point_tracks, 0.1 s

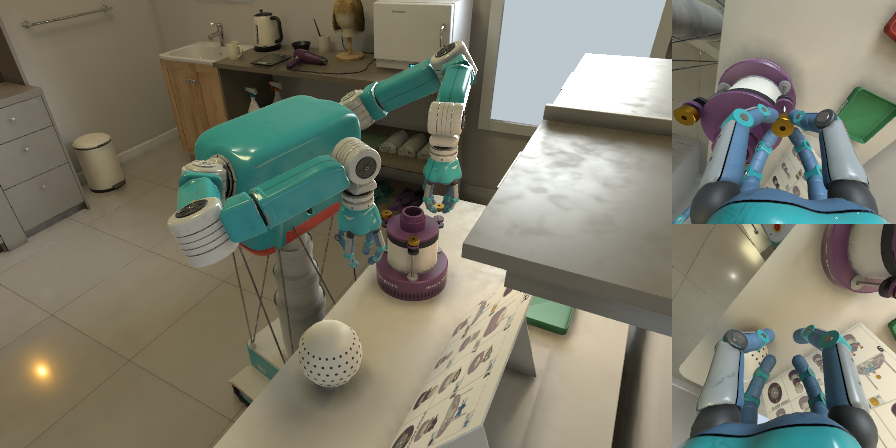R 50 64 956, 7 83 56, 86 23 -45, 32, tips 0 -23 124, 23 0 123, 0 23 123, -22 0 123. L 244 -43 1111, 6 84 54, 80 -36 47, 19, tips 0 15 123, 17 0 122, 0 -17 123, -15 0 123. Base. Camera 783, -6 -83 -55
0: (357.3, 204.3, 0.889)
1: (348.4, 251.5, 0.967)
2: (371.3, 258.2, 0.944)
3: (0.000, -0.023, 0.124)
4: (0.023, 0.000, 0.123)
5: (0.000, 0.023, 0.123)
6: (-0.022, 0.000, 0.123)
10: (442.1, 158.1, 1.046)
11: (444.5, 201.8, 1.121)
12: (432.8, 207.5, 1.102)
13: (0.000, 0.015, 0.123)
14: (0.017, 0.000, 0.122)
15: (0.000, -0.017, 0.123)
16: (-0.015, 0.000, 0.123)
base: (0.000, 0.000, 0.000)

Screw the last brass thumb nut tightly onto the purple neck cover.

0: (357.4, 204.2, 0.889)
1: (348.5, 251.4, 0.967)
2: (371.4, 258.1, 0.944)
10: (442.2, 160.6, 1.052)
11: (441.8, 204.7, 1.124)
12: (436.0, 208.8, 1.110)
13: (0.000, 0.006, 0.119)
14: (0.005, 0.000, 0.117)
15: (0.000, -0.004, 0.117)
16: (-0.001, 0.000, 0.116)
